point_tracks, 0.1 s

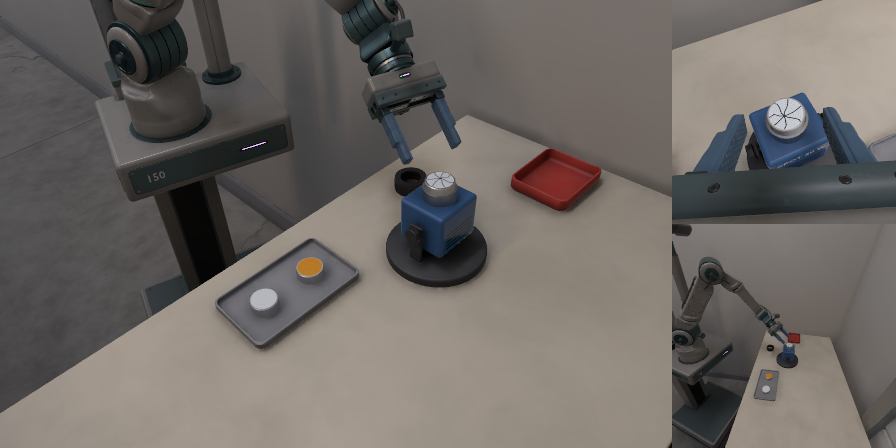R 135 -112 808, 37 91 -20, -91 32 -25, 69. Camera 637, -7 -75 -66
0: (395.8, 75.1, 0.832)
1: (455.0, 137.0, 0.819)
2: (401.4, 154.7, 0.797)

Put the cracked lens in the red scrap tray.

0: (396.8, 78.2, 0.832)
1: (455.2, 140.5, 0.819)
2: (403.4, 157.6, 0.797)
